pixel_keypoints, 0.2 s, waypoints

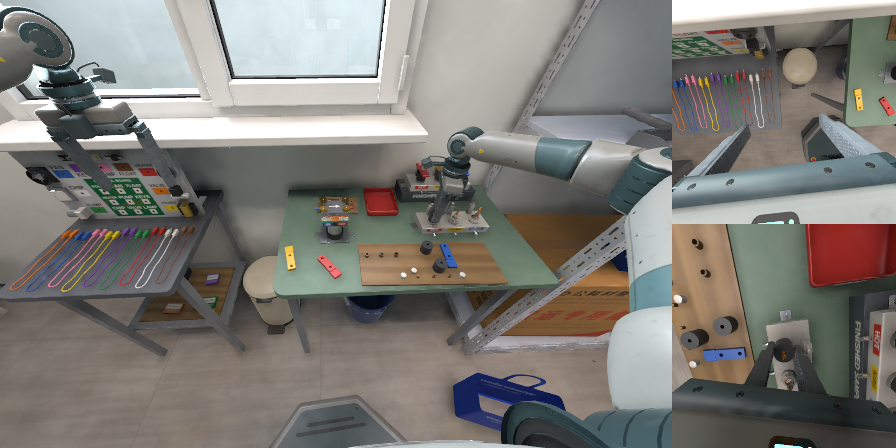R 345 -32 778, 0 71 70, 25 -68 69, 35. L -460 -97 521, 0 71 71, 99 -8 9, 128. Base. Camera 593, 0 -71 -71

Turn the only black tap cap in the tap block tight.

R610442500595490509600480492 L265359500336433500269440500 B500500500
